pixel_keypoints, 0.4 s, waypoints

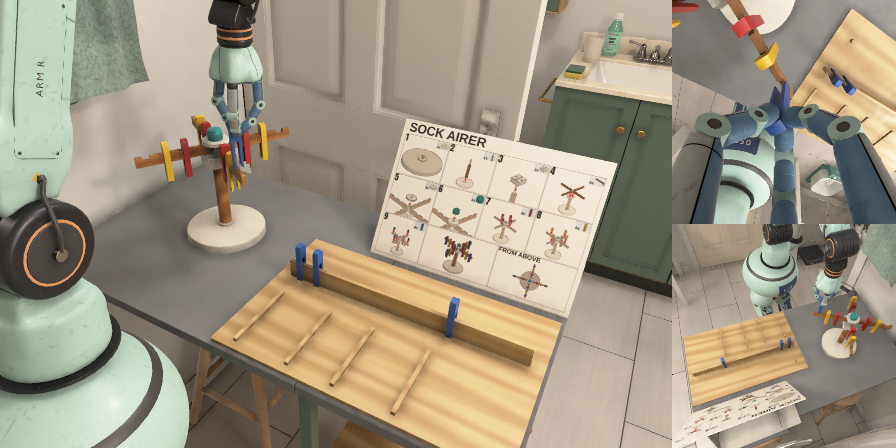R -180 -179 1004, -6 85 53, 85 32 -42, 7, tips 0 -14 147, 7 4 145, -11 6 147. Base. Camera 1540, 0 -83 -55

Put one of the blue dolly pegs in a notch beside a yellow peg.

R403271512400364509408368512t500509496i496498498m508490494 B500500500
